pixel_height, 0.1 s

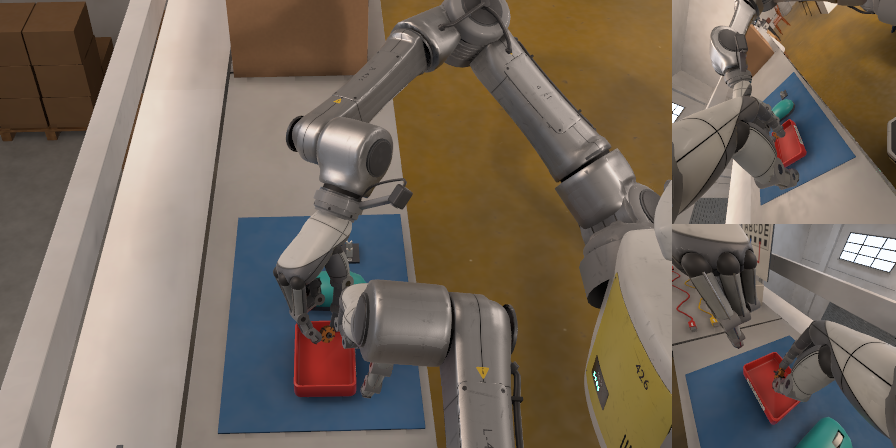R -22 830 700, 17 92 -34, -81 -7 -59, 7, tips 16 35 134, 17 68 135, 7 48 70, -11 45 62. L 30 784 609, -15 99 2, 9 3 -100, 37, tips 13 -14 134, 16 -87 136, 7 -47 80, -10 -43 71. Camera 891, -1 68 73, 100 1 0

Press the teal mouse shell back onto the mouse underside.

R324332048500500501493t500506498i500495498m500500500r500500500 L367360107500500500501t499500500i500500500m500500500r500500500
